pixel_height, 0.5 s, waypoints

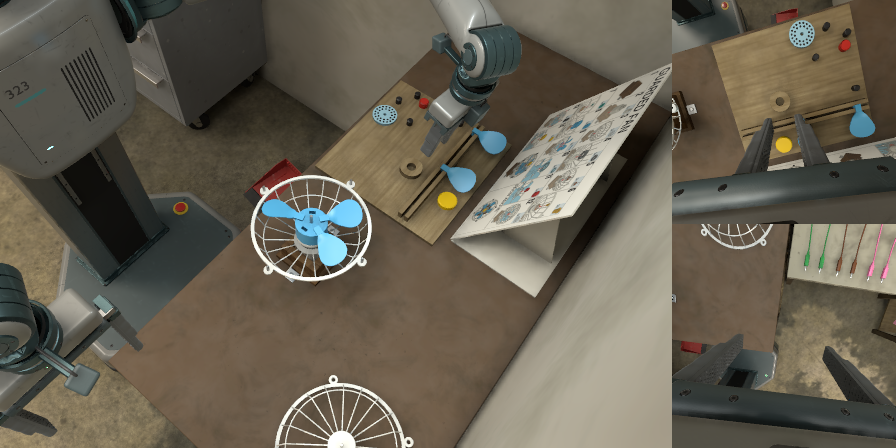R -295 715 165, 0 100 0, -63 0 -78, 128. L 215 824 647, -12 99 12, 71 0 70, 35. Base. Camera 952, 3 87 49, 100 -3 0

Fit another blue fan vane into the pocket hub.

R090381237 L485115083501486500500 B500500500
